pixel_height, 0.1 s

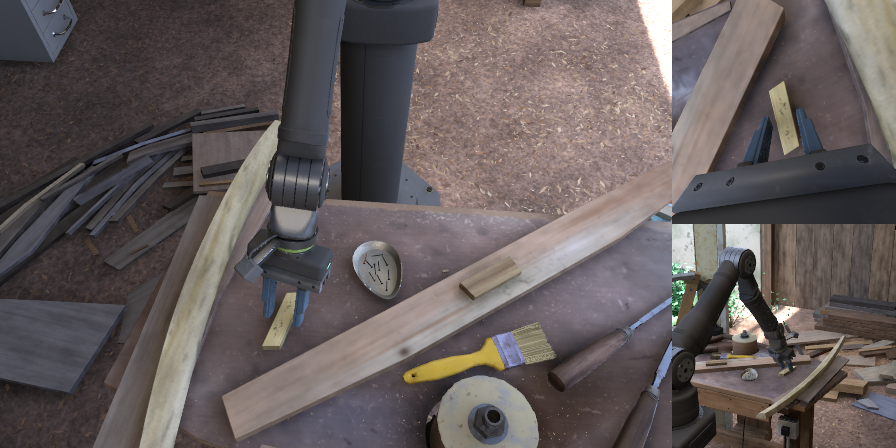R -87 768 368, -14 91 -39, -94 0 34, 36. Camera 795, -1 82 57, 100 1 0

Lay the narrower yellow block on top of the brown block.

R283315021500500500500
